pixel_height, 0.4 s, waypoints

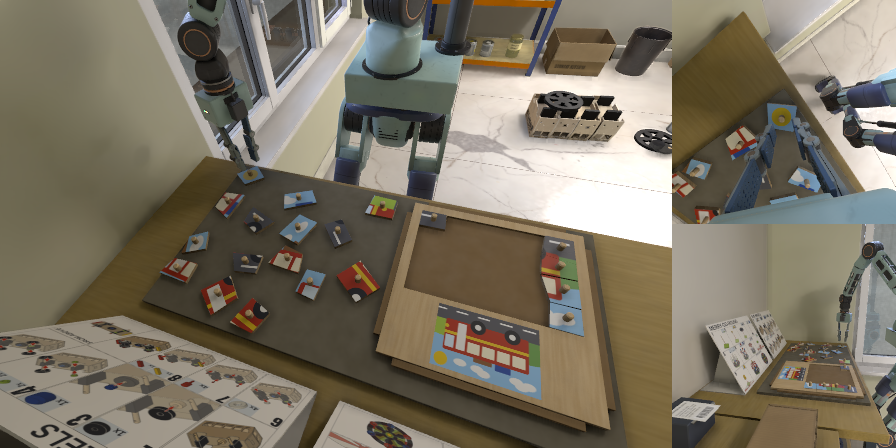R -262 495 615, 0 100 0, 64 0 76, 31. Base. Camera 576, -6 78 62, 100 7 0

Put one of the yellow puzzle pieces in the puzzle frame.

R244158076500503500500 B501500500
